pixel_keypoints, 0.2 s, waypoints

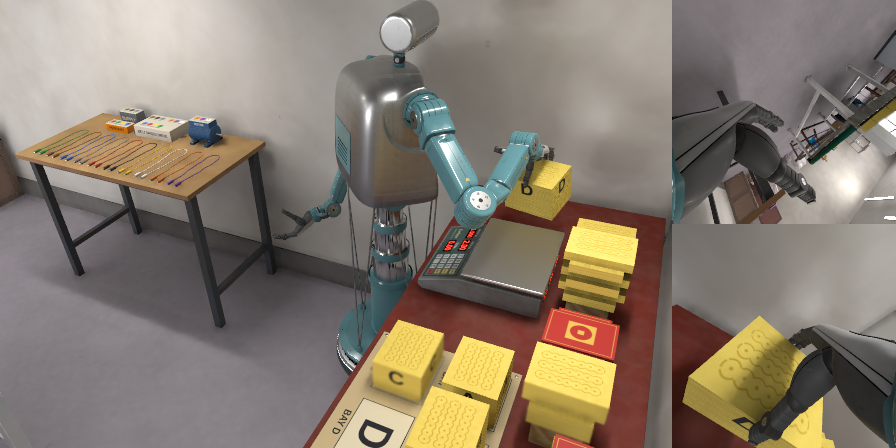R 647 -166 1802, 24 70 67, 66 -62 42, 96, tips 14 -25 116, 22 116 118, 5 116 119. L -223 0 2229, -92 -16 -36, 31 -85 -42, 96, tips 15 12 123, 21 -106 124, 4 -106 125. Base. Camera 1933, -7 -84 -54

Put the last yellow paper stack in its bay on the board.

R698376499689437499707405499t500524508i499482506m500489502 L471506500447480500440517500 B459469438
